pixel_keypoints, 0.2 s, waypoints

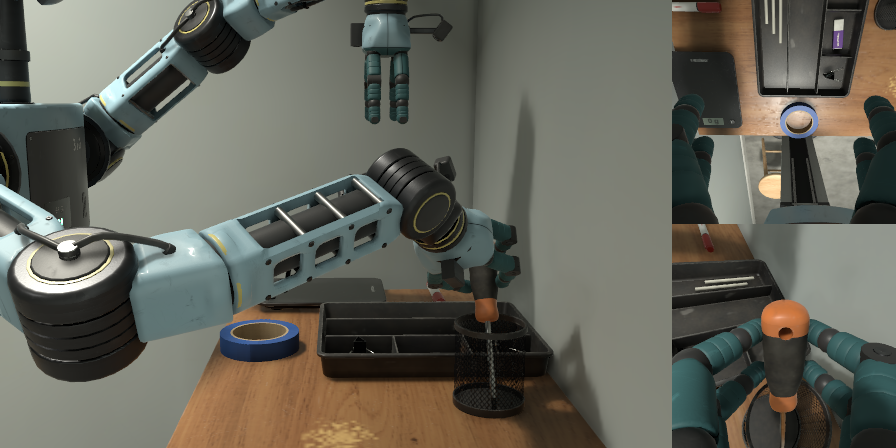R 173 52 860, 47 37 80, 88 -19 -43, 20, tips 20 -17 130, 19 19 130, -19 21 131, -19 -21 131. L 70 -157 1023, 0 99 17, 0 17 -99, 112, tips 19 66 131, 19 -66 131, -19 -66 131, -19 66 131. Camera 1250, -1 -99 -17

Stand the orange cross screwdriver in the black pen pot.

R608510500625569501662560498t500497500i500504500m500504500r500496500 L549203500551335500545332500
